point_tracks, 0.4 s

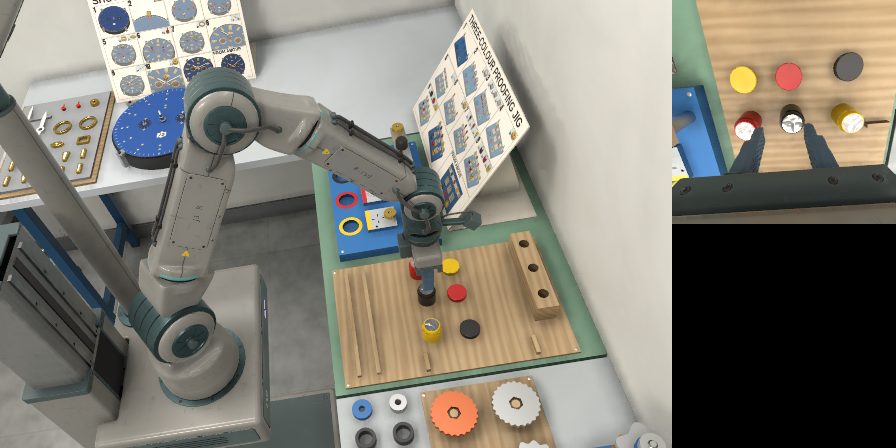R 170 93 1166, 14 64 76, 10 75 -65, 45. Base. Camera 1037, -14 -64 -75
0: (421.9, 232.6, 1.075)
1: (421.0, 258.4, 1.187)
2: (427.6, 286.0, 1.144)
base: (0.000, 0.000, 0.000)

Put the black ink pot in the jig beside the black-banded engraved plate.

0: (422.7, 241.9, 1.077)
1: (421.7, 266.9, 1.189)
2: (428.4, 294.7, 1.146)
